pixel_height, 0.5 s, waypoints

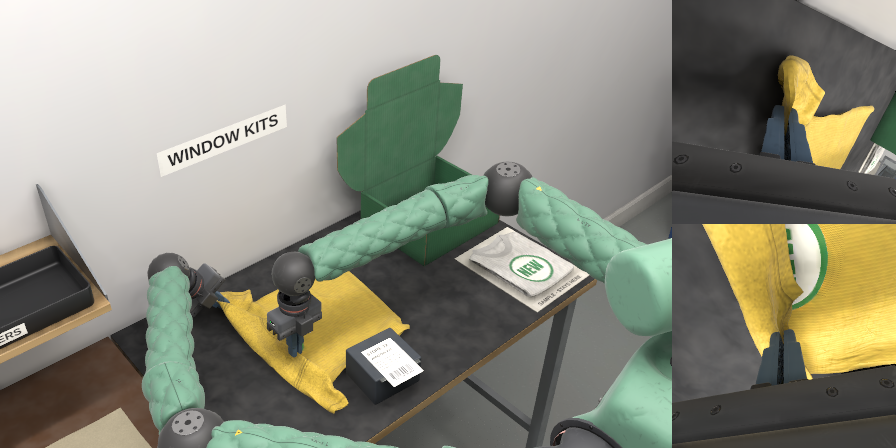R -106 1171 1136, -3 100 -3, 77 4 64, 3. L -286 1191 1309, 41 80 43, 65 -59 48, 3. Base. Camera 1223, -1 59 81, 100 2 0

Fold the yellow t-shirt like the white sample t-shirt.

R282349075508500490503 L222302032500500500497 B500500500
